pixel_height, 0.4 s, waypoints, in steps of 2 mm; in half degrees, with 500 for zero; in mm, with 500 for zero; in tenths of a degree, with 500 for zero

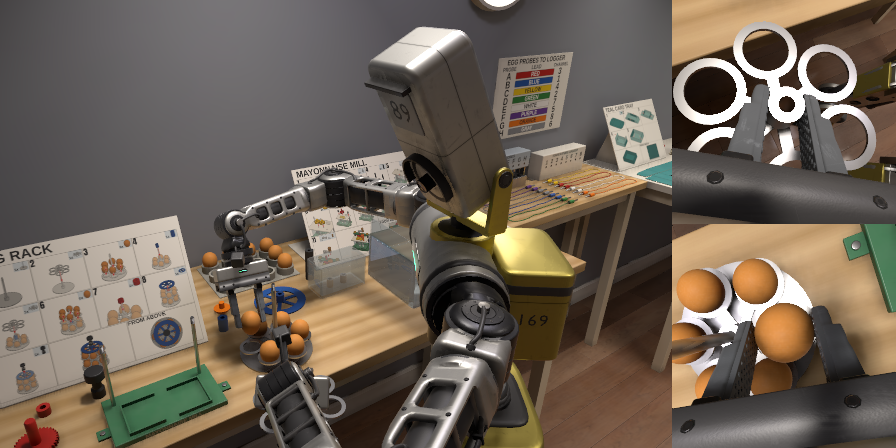R -183 641 922, 20 88 -42, -90 0 -44, 42. L -62 630 684, 2 70 72, 100 0 -3, 23. Base. Camera 1617, 0 41 91, 100 0 0

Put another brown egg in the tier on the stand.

R249322485500499500495 L298393494500500500477
